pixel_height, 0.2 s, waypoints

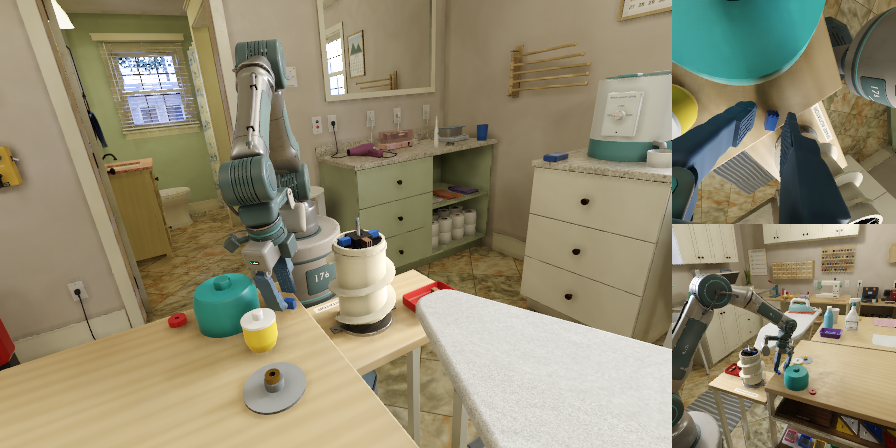R -131 345 591, 8 97 25, 31 -26 91, 35. Camera 481, -3 34 94, 100 9 0

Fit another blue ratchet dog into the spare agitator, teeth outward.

R287294123500500500491
